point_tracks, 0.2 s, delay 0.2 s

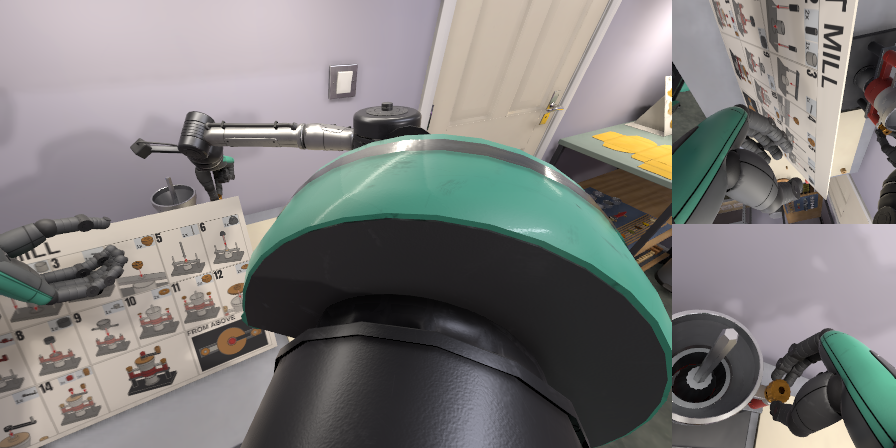R -291 -67 725, -5 77 63, -24 -62 74, 19, tips 11 28 124, 24 61 125, 6 63 125, -10 43 56, -22 41 51. L -312 21 404, 53 -36 77, 8 -88 -47, 30, tips 15 -24 124, 21 -69 126, 4 -69 125, -12 -70 122, -28 -72 109. Base. Head -73 38. Camera 565, 4 -78 -62
0: (202.5, 148.7, 0.649)
1: (213.6, 199.6, 0.711)
2: (214.6, 190.6, 0.740)
3: (0.011, 0.028, 0.124)
4: (0.024, 0.061, 0.125)
5: (0.006, 0.063, 0.125)
6: (-0.010, 0.043, 0.056)
7: (-0.022, 0.041, 0.051)
10: (-27.6, 285.9, 0.312)
11: (96.8, 222.7, 0.393)
12: (107.3, 254.4, 0.416)
13: (0.015, -0.024, 0.124)
14: (0.021, -0.069, 0.126)
15: (0.004, -0.069, 0.125)
16: (-0.012, -0.070, 0.122)
17: (-0.028, -0.072, 0.109)
base: (0.000, 0.000, 0.000)
head: (-1.279, 0.660)

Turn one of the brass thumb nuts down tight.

0: (203.2, 148.5, 0.650)
1: (214.1, 200.1, 0.709)
2: (215.3, 189.8, 0.743)
3: (0.011, 0.024, 0.124)
4: (0.024, 0.064, 0.125)
5: (0.006, 0.066, 0.125)
6: (-0.010, 0.042, 0.056)
7: (-0.021, 0.041, 0.051)
10: (-27.2, 285.8, 0.312)
11: (97.2, 222.6, 0.392)
12: (107.7, 254.4, 0.416)
14: (0.021, -0.068, 0.125)
17: (-0.027, -0.072, 0.109)
